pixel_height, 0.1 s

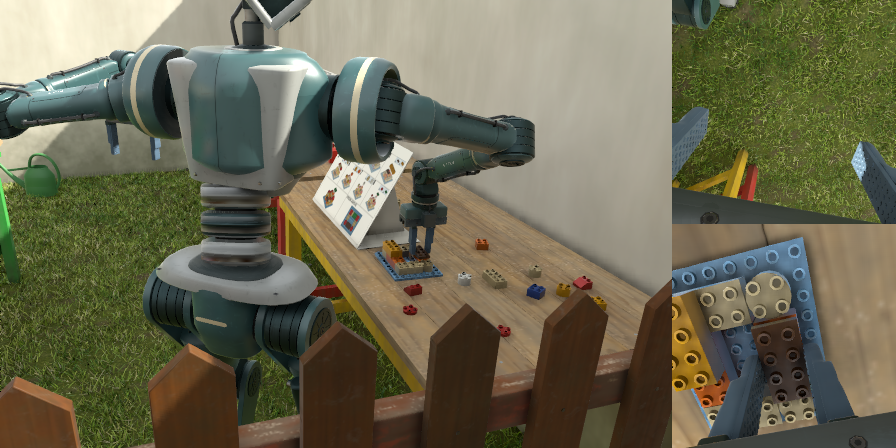R 230 609 1353, -1 100 1, 97 1 25, 31. L -484 370 1367, 0 100 0, -93 0 35, 110. Base. Camera 653, 1 37 93, 100 -2 0

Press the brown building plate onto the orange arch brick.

R418250037500500500469
